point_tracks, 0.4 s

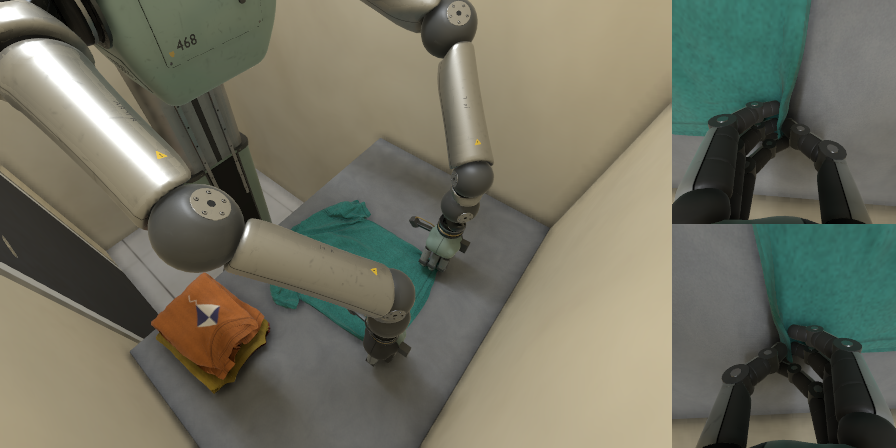R 103 287 731, 7 58 81, 62 -66 42, 0, tips 0 -5 145, 23 13 144, 0 13 148, -23 -8 143. L 269 100 858, 4 60 80, 63 -63 45, 0, tips 0 5 145, 23 -12 144, 0 -11 147, -23 3 144. Base. Camera 785, -2 -57 -82
0: (382.9, 332.9, 0.634)
1: (377.8, 352.2, 0.727)
2: (382.7, 345.0, 0.735)
3: (0.000, -0.005, 0.145)
4: (0.023, 0.013, 0.144)
5: (0.000, 0.013, 0.148)
6: (-0.023, -0.008, 0.143)
10: (446.1, 234.7, 0.762)
11: (437.2, 257.8, 0.863)
12: (433.6, 263.0, 0.854)
13: (0.000, 0.005, 0.145)
14: (0.023, -0.012, 0.144)
15: (0.000, -0.011, 0.147)
16: (-0.023, 0.003, 0.144)
base: (0.000, 0.000, 0.000)

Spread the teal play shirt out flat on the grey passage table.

0: (382.5, 332.9, 0.631)
1: (377.7, 352.6, 0.724)
2: (382.6, 345.4, 0.732)
3: (0.000, 0.009, 0.138)
5: (0.000, -0.001, 0.143)
10: (446.8, 233.8, 0.761)
11: (438.1, 257.3, 0.860)
12: (434.5, 262.4, 0.851)
13: (0.000, -0.009, 0.138)
14: (0.023, -0.011, 0.144)
15: (0.000, 0.001, 0.143)
